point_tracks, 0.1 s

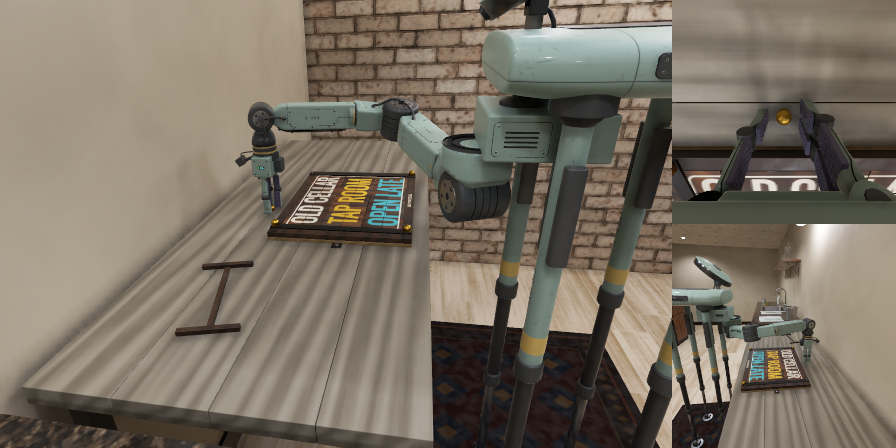R -185 -56 1221, 4 90 42, 19 -42 89, 40. Base. Camera 479, -4 -90 -42
0: (265.3, 162.4, 1.170)
1: (266.3, 207.3, 1.194)
2: (273.1, 199.2, 1.247)
base: (0.000, 0.000, 0.000)

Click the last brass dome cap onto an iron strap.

0: (265.4, 162.3, 1.170)
1: (267.8, 205.4, 1.206)
2: (271.7, 200.9, 1.236)
